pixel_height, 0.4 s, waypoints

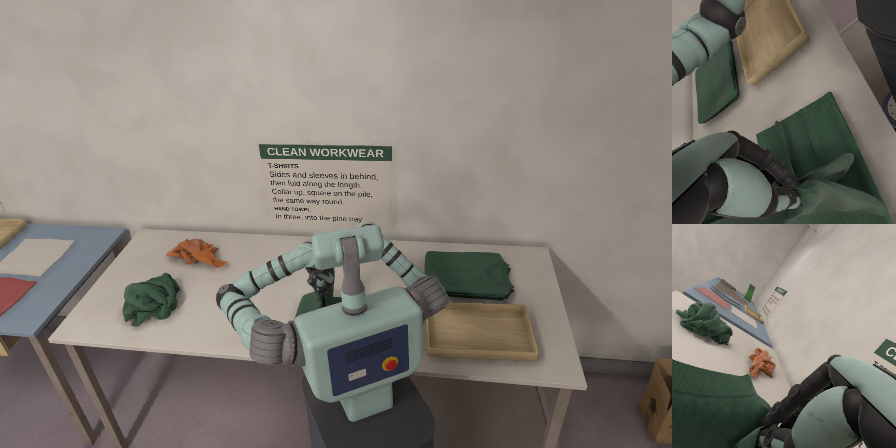R -104 1187 1600, -42 91 7, -74 -39 54, 0, tips 14 27 104, 18 38 104, 3 36 104. L -132 1188 1376, -42 90 7, -85 -37 -37, 0, tips 13 -41 104, 18 -52 105, 4 -50 106. Base. Camera 1449, -3 55 83, 100 6 0

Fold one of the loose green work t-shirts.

R327252263500500500501t505539477i496476484m502488492 L318291262500500500500t506462474i498526486m501516492 B500500500
